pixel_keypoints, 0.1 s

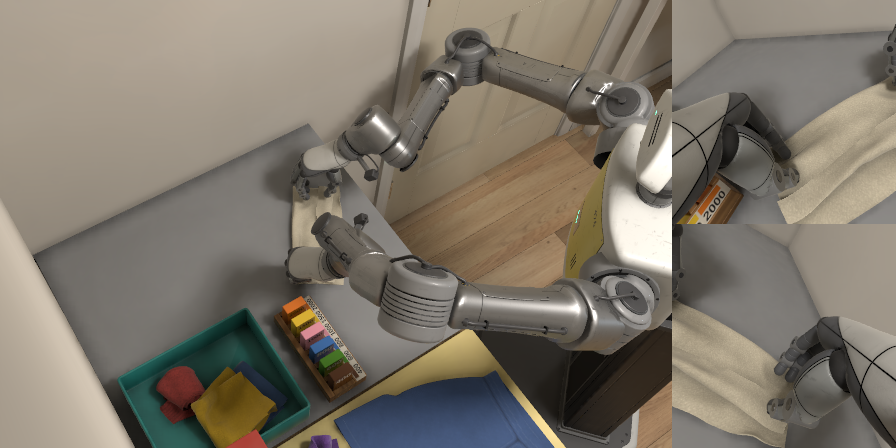R -42 -70 1764, -6 55 83, -100 -3 -5, 30, tips 15 28 135, 25 74 136, 6 74 135, -12 75 131. L -57 96 1686, 2 30 95, 99 9 -5, 5, tips 16 -35 134, 17 -66 135, 7 -47 78, -11 -44 69. Base. Camera 1504, 6 -52 -85

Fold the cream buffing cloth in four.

R485404500494454500469452500t500499500i500500499m500501500r501500500 L469544501479568500465566501t500500500i499499500m500500500r500500500 B500500500
